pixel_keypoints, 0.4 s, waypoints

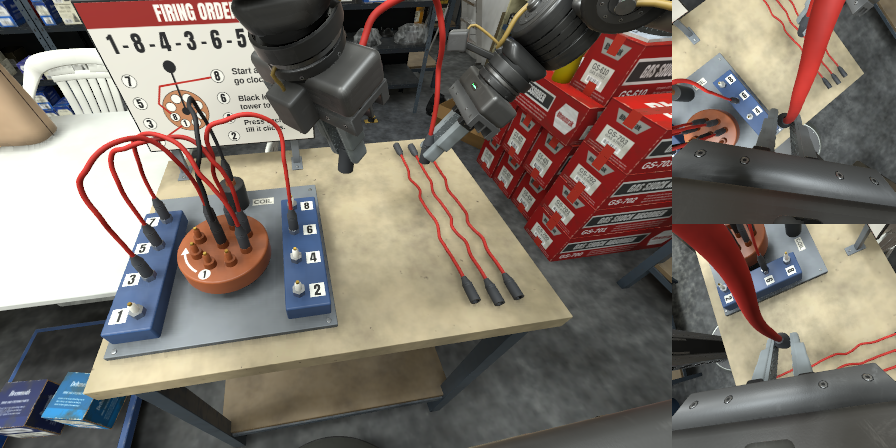R 158 -125 503, -54 56 62, 2 -73 68, 18. L 12 -89 344, 29 39 88, 73 50 -46, 18. Base. Head -10 48. Camera 513, 0 -67 -74

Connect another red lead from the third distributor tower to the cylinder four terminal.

R563326396510426423509414401 L282253428388385484375377454
